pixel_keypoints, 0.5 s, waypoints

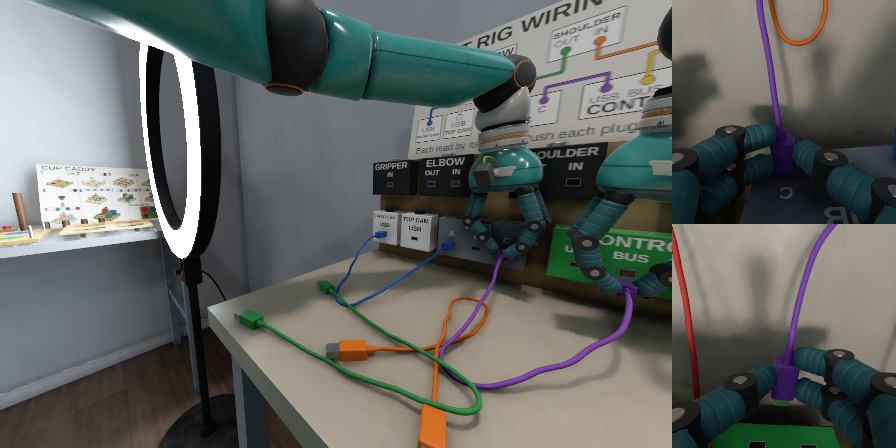R 310 59 238, 1 96 29, -83 -15 53, 9, tips 0 -13 145, 12 14 146, -12 13 146. L 263 35 354, 12 98 16, -57 -6 82, 11, tips 0 14 144, 12 -13 145, -12 -14 146. Base. Head 23 9. Camera 168, 0 -99 -16

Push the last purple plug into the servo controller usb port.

R778416707756565694735558666t500518491i500486494m500485493 L638396478626512493656517464t500506501i500494501m500495501 B500500500 E500500
